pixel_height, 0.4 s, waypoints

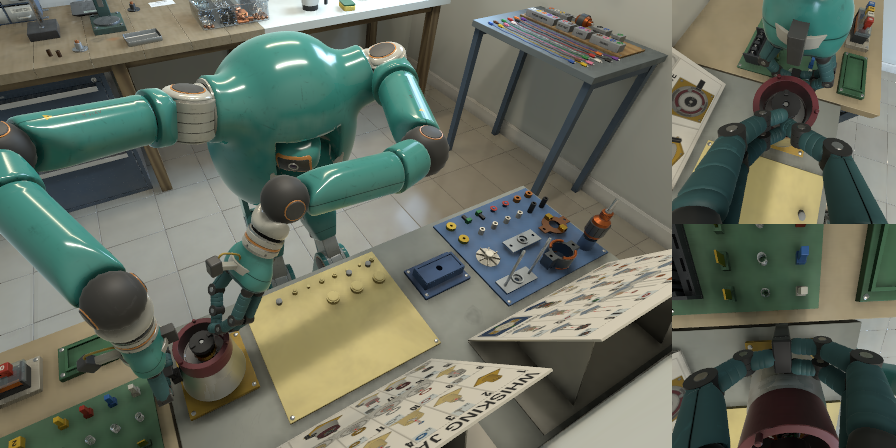R -278 646 265, -5 100 1, -47 -3 88, 12, tips 0 -16 129, 12 13 130, -12 13 129. L -183 570 323, -48 76 -43, -67 -1 74, 0, tips 0 4 145, 12 -4 146, -12 -4 146. Base. Camera 709, 1 72 69, 100 -1 0

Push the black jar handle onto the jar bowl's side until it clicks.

R164376058500500500488t500513493i500486492m500489493 L218321139t500498499i500501500m500501500 B500500500
